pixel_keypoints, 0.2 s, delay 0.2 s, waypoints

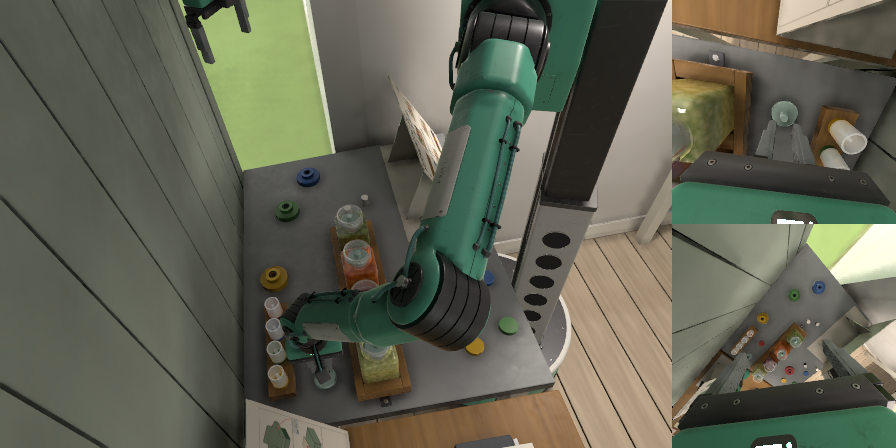R -215 -362 944, 12 65 75, 48 -70 52, 110. L -33 311 1050, 13 65 75, -98 18 1, 23. Base. Camera 1062, -13 -65 -75

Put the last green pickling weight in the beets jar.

R371139499 L475671500475711500494706500 B500500500
